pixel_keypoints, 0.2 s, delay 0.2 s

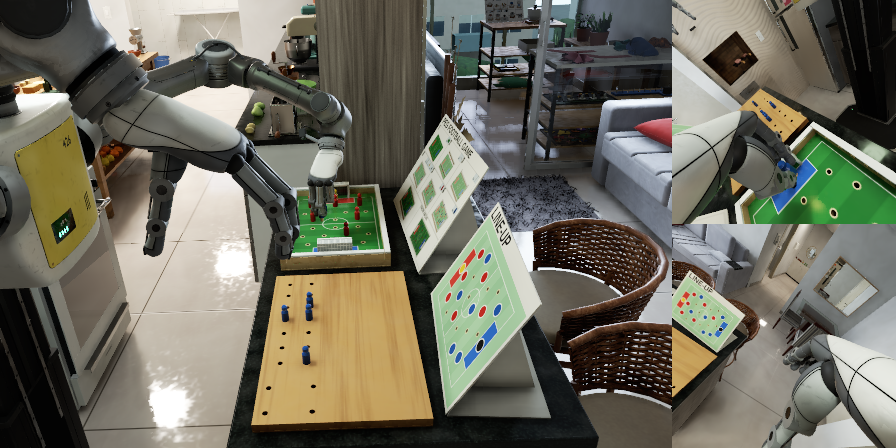R -109 12 533, 5 89 45, 100 -4 -2, 104, tips 9 -10 133, 25 112 135, 7 113 135, -11 113 131. L -37 -37 1423, 5 89 44, 25 -44 86, 7, tips 16 -38 134, 26 -61 136, 6 -60 135, -11 -45 62. Base. Camera 730, -5 -89 -45

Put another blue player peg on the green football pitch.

R365332501319522501449514501 L494406561497467557495472562t500493498i500505499m500502499r500501500
